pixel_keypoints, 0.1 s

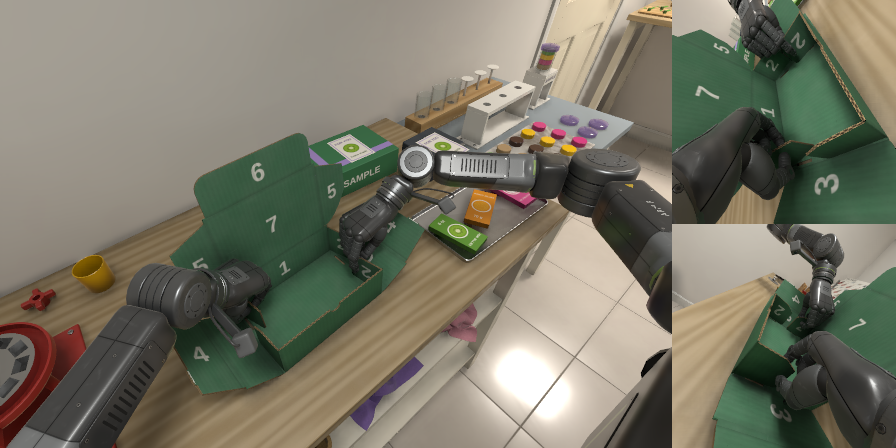R 41 80 701, -22 84 49, -76 17 -63, 0, tips 16 43 120, 22 55 123, 5 41 64, -9 38 59, -20 38 56. L -153 150 628, -15 61 78, -58 59 -57, 0, tips 18 -37 106, 19 -51 108, 7 -45 63, -10 -43 56, -22 -42 50. Base. Camera 585, -4 -71 -70

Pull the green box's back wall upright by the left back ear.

R533482514524560506517563507t503508497i498488495m500499501r499500500l500501501 L412579505411636502421621507t502485492i504516486m500501500r500501500l500500500 B500500500
